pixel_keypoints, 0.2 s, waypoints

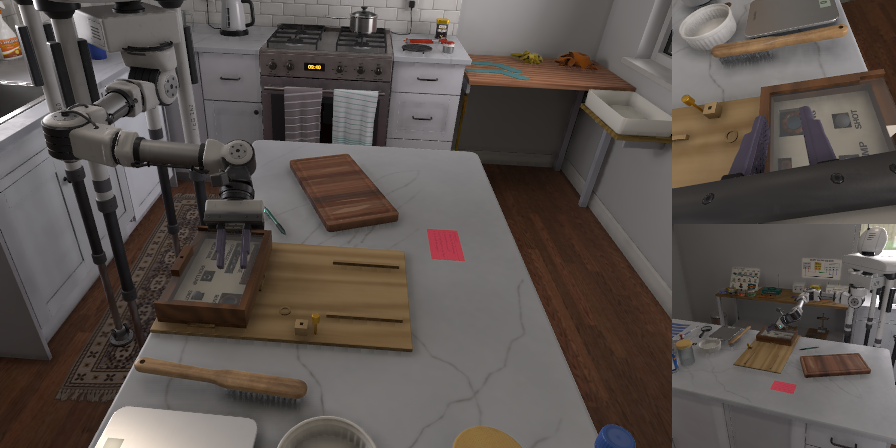R -197 71 913, 2 92 -40, -100 0 -4, 32. Base. Camera 1570, 3 -84 -54

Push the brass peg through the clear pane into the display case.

R427482475440570473411571473 B500500500
